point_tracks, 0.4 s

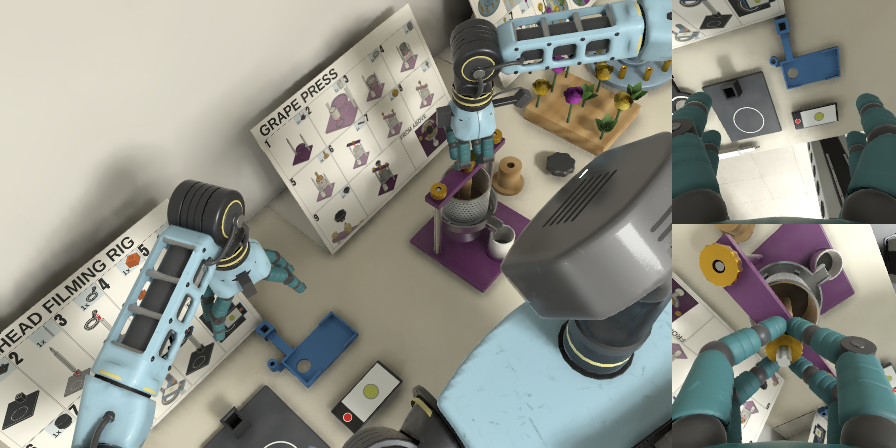R 220 -113 1009, 13 55 82, 17 80 -57, 0, tips 20 -5 129, 19 9 130, -19 11 130, -19 -11 130. L -119 110 871, 13 56 82, 85 -49 20, 112, tips 19 66 131, 19 -66 131, -19 -66 131, -19 66 131. Base. Camera 1014, -13 -55 -82
0: (470.5, 103.7, 0.910)
1: (464.5, 150.8, 1.014)
2: (468.0, 159.6, 1.003)
3: (0.020, -0.005, 0.129)
4: (0.019, 0.009, 0.130)
5: (-0.019, 0.011, 0.130)
6: (-0.019, -0.011, 0.130)
10: (230.0, 256.4, 0.772)
11: (292.1, 275.8, 0.884)
12: (212.1, 322.6, 0.858)
13: (0.019, 0.066, 0.131)
14: (0.019, -0.066, 0.131)
15: (-0.019, -0.066, 0.131)
16: (-0.019, 0.066, 0.131)
base: (0.000, 0.000, 0.000)

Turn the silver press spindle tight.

0: (470.4, 103.5, 0.910)
1: (462.4, 146.0, 1.020)
2: (470.3, 164.4, 0.996)
3: (0.019, -0.021, 0.131)
4: (0.019, 0.020, 0.131)
5: (-0.019, 0.020, 0.131)
6: (-0.019, -0.020, 0.131)
10: (229.7, 256.5, 0.772)
11: (291.9, 275.9, 0.884)
12: (211.9, 322.8, 0.858)
